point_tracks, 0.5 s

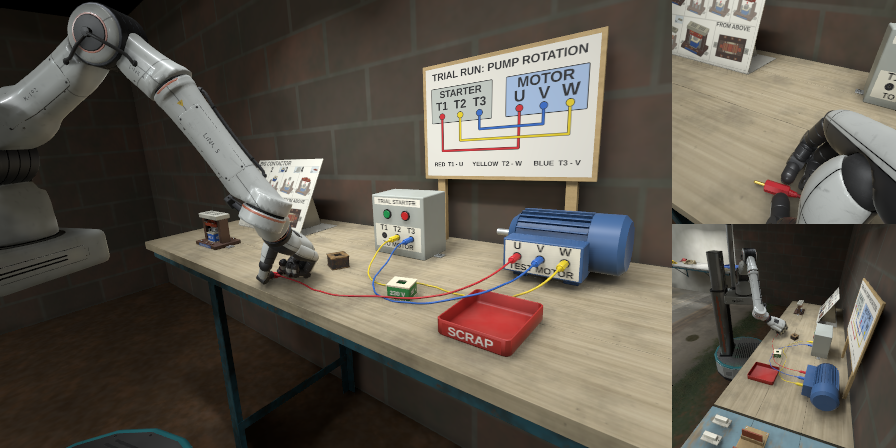R -155 138 948, -33 81 49, 60 -22 77, 4, tips 26 48 155, 25 85 156, 9 61 105, -14 57 94, -30 55 84. Base. Camera 1111, -8 -97 -22
0: (287.0, 240.3, 0.889)
1: (271.1, 278.6, 0.939)
2: (277.9, 275.4, 0.958)
3: (0.026, 0.048, 0.155)
4: (0.025, 0.085, 0.156)
5: (0.009, 0.061, 0.105)
6: (-0.014, 0.057, 0.094)
7: (-0.030, 0.055, 0.084)
base: (0.000, 0.000, 0.000)

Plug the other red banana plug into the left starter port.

0: (286.6, 241.8, 0.890)
1: (271.3, 279.7, 0.942)
2: (277.0, 277.0, 0.957)
3: (0.025, 0.049, 0.154)
4: (0.026, 0.081, 0.156)
6: (-0.014, 0.057, 0.093)
7: (-0.030, 0.056, 0.084)
